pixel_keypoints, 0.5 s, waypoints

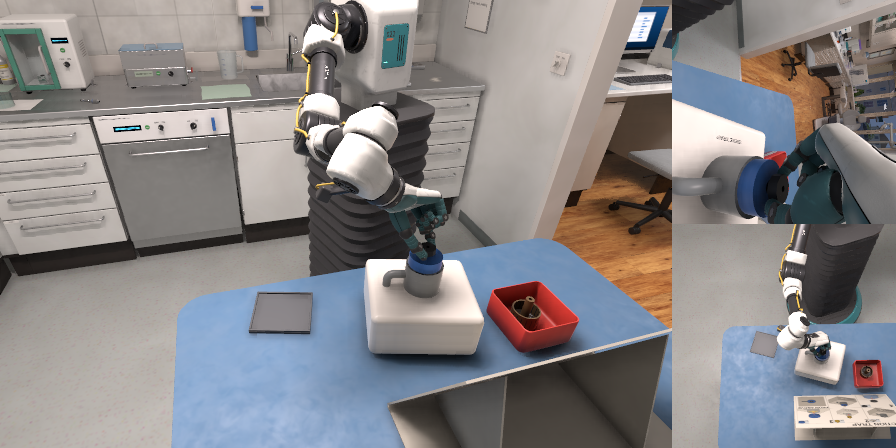R 162 41 731, 43 87 21, 55 -45 70, 13, tips 15 27 124, 16 65 125, 6 44 71, -10 40 63, -21 39 57. Base. Camera 623, 2 -84 -55

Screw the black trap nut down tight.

R584432517584533513595531488t501512497i502486496m500500494r500501495l500500497 B500500500
